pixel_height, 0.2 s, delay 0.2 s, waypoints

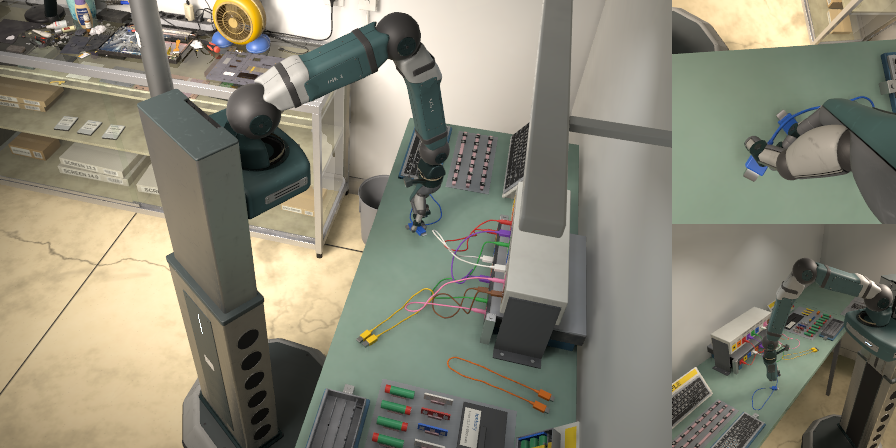R 251 1209 1254, 21 80 -56, -28 60 75, 0, tips 53 45 116, 21 45 119, 5 40 64. Base. Camera 1255, 0 69 72, 100 0 0

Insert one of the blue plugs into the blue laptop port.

R433231048500442500500t488502503i500501500m500500500 B500500500
